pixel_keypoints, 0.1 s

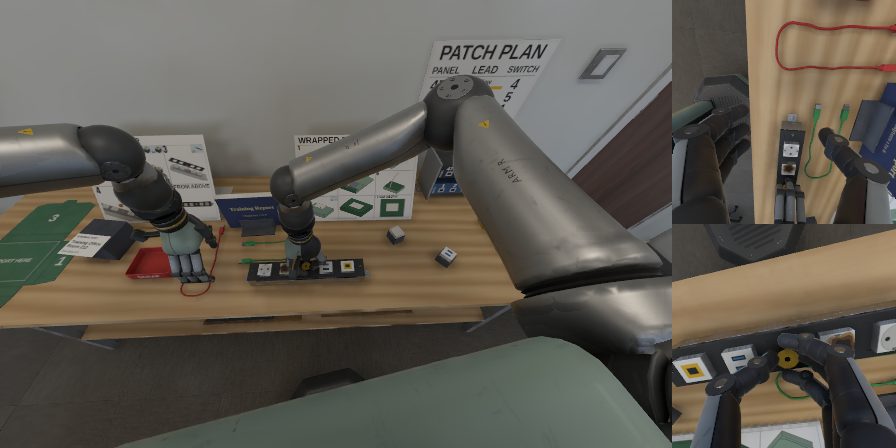R -84 123 654, 0 64 77, -100 -5 5, 18, tips 0 -14 142, 23 3 140, 0 21 146, -23 3 140. L -322 90 558, 0 64 77, -5 -77 64, 80, tips 0 50 145, 23 -48 147, 0 -48 147, -23 -48 147. Base. Head -12 50. Camera 1427, 0 -64 -77

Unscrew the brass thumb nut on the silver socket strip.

R465525499473559505465563493t500519491i500501502m500480494r500501502 L345508500376530496364578505t500500500i500499500m500499500r500499500
